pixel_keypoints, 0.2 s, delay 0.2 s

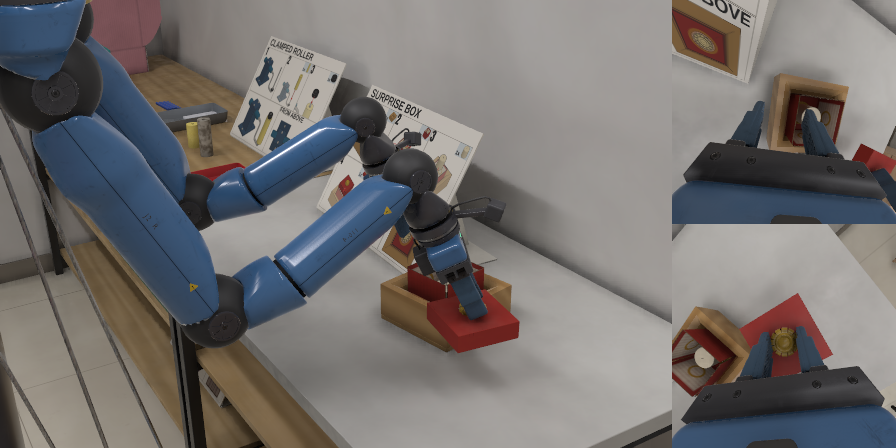R 201 113 1299, 45 80 40, 1 44 -90, 35. L 139 10 1534, 42 80 42, 60 10 -80, 54. Base. Camera 763, -4 -92 -40

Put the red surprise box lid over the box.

R553469525581545531591569537 L517393547558477548533471546 B500500500
